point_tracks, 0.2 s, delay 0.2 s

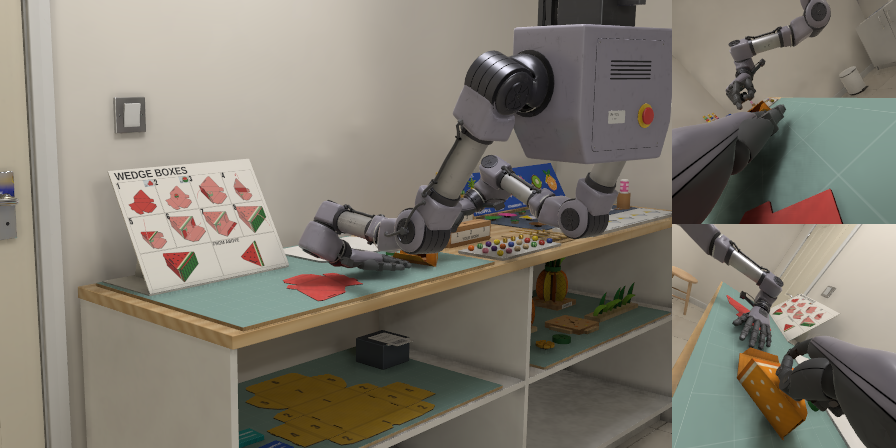R 265 50 2337, -35 93 7, -90 -32 -29, 0, tips 33 78 95, 26 110 121, 5 40 64, -11 37 59, -27 36 54. L 104 164 2184, 30 88 37, -75 46 -47, 30, tips 56 -104 74, 30 -143 97, 5 -154 102, -20 -145 97, -44 -122 85. Base. Camera 1297, 0 -99 -17
0: (453.4, 199.1, 2.329)
1: (440.2, 243.4, 2.340)
2: (433.5, 241.0, 2.334)
3: (0.033, 0.078, 0.095)
4: (0.026, 0.110, 0.121)
5: (0.005, 0.040, 0.064)
6: (-0.011, 0.037, 0.059)
7: (-0.027, 0.036, 0.054)
10: (363.2, 247.5, 2.140)
11: (370.1, 295.3, 2.172)
12: (385.1, 285.2, 2.196)
13: (0.056, -0.104, 0.074)
14: (0.030, -0.143, 0.097)
15: (0.005, -0.154, 0.102)
16: (-0.020, -0.145, 0.097)
17: (-0.044, -0.122, 0.085)
base: (0.000, 0.000, 0.000)

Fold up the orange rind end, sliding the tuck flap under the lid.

0: (457.9, 199.4, 2.330)
1: (444.5, 243.6, 2.342)
2: (437.8, 241.2, 2.336)
4: (0.027, 0.110, 0.121)
5: (0.005, 0.040, 0.065)
7: (-0.027, 0.036, 0.055)
10: (364.8, 248.0, 2.148)
11: (371.6, 295.6, 2.181)
12: (386.5, 285.6, 2.204)
14: (0.030, -0.143, 0.098)
15: (0.005, -0.154, 0.101)
